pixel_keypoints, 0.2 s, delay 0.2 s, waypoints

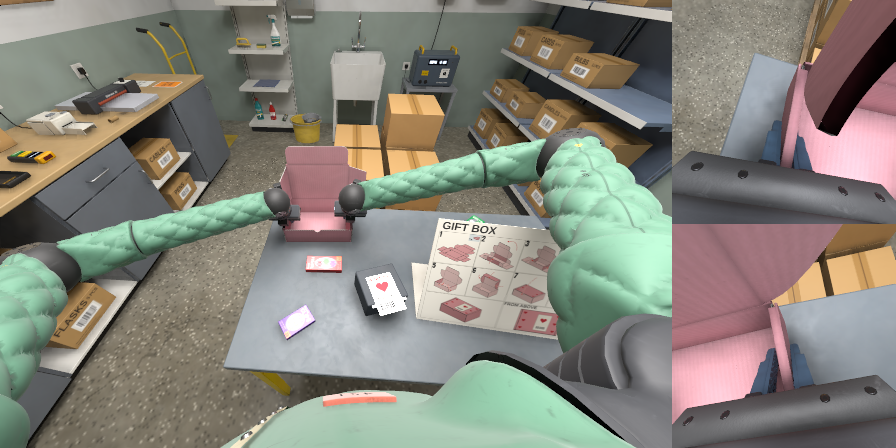R 49 -32 895, -1 21 98, 100 2 1, 19. L -182 -17 896, 1 23 97, 100 1 -1, 9. Base. Head -13 47. Camera 673, 0 -67 -74

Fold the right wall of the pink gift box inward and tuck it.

R514475507509488506515489506 L446480501455492501450492501 B500500500 E502499
